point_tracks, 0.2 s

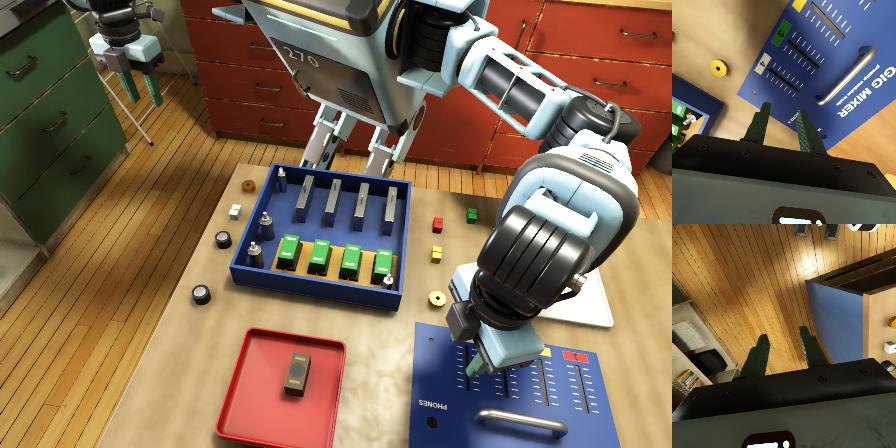R -381 -253 828, -1 65 76, 96 21 -17, 42. L 169 161 527, -2 64 77, 23 75 -62, 37. Base. Camera 1420, 2 -65 -76
0: (122.0, 37.0, 0.737)
1: (131.1, 94.1, 0.833)
2: (158.5, 99.1, 0.822)
10: (497.8, 302.9, 0.435)
11: (477.3, 371.0, 0.510)
12: (458.3, 329.1, 0.545)
base: (0.000, 0.000, 0.000)

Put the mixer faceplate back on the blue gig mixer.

0: (122.1, 37.0, 0.737)
1: (131.1, 94.2, 0.833)
2: (158.5, 99.1, 0.822)
10: (527.9, 329.3, 0.424)
11: (499.1, 395.5, 0.498)
12: (485.0, 350.1, 0.534)
